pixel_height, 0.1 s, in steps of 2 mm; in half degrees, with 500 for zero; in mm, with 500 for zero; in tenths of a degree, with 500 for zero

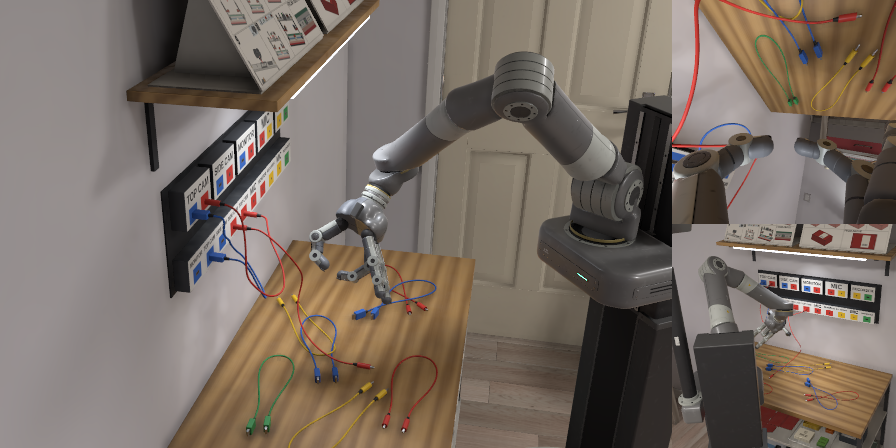R -4 819 1500, -50 72 -48, 83 23 -52, 24, tips 0 -25 158, 30 125 157, 0 23 160, -30 125 157. Base. Camera 1852, 0 42 91, 100 -1 0

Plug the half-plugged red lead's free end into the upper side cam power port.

R335283502529471503499t500500500i500500500m500500500r500500500 B500500500
